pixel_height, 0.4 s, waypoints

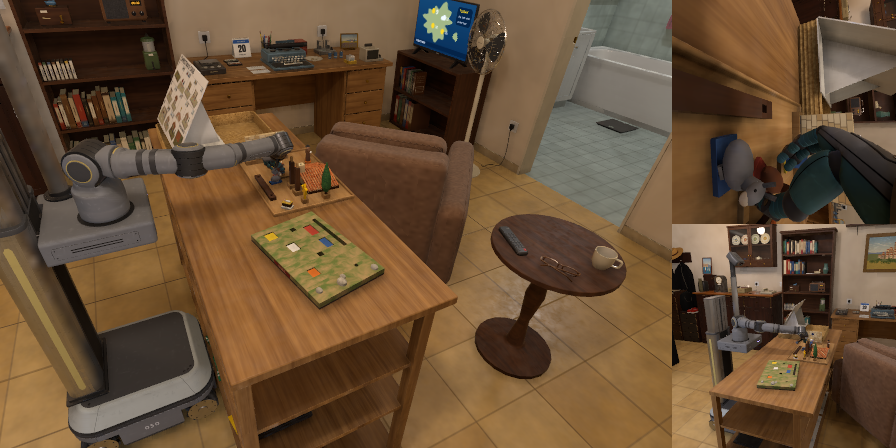R -191 720 1360, 30 84 45, -83 0 56, 39, tips 13 14 104, 18 66 105, 3 66 105. Base. Camera 752, 2 58 82, 100 -4 0

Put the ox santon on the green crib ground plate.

R277169029500500500496t500503500i500497500m500497500 B500500500
